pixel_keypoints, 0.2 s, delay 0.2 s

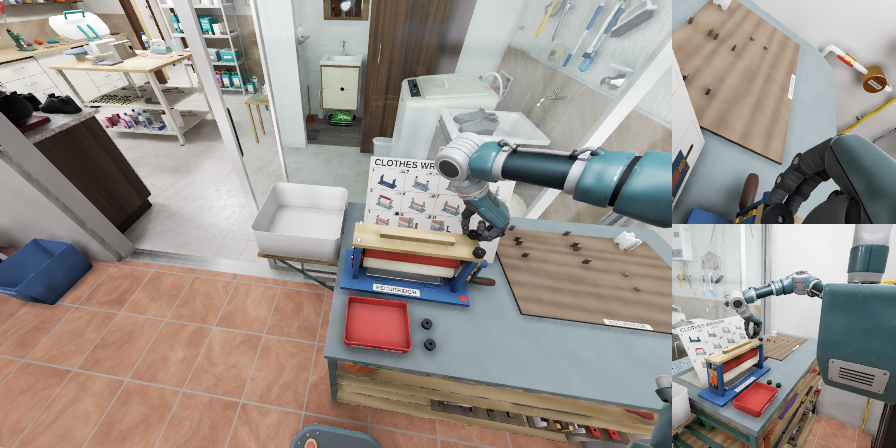R 343 21 580, 0 69 73, 94 26 -24, 18, tips 16 30 124, 23 63 125, 6 64 125, -10 40 63, -21 39 58. Base. Camera 633, 0 -69 -72

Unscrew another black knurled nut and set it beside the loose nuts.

R662454497634513482640508512t499510497i499496499m499495498r500500496l500500497 B500500500
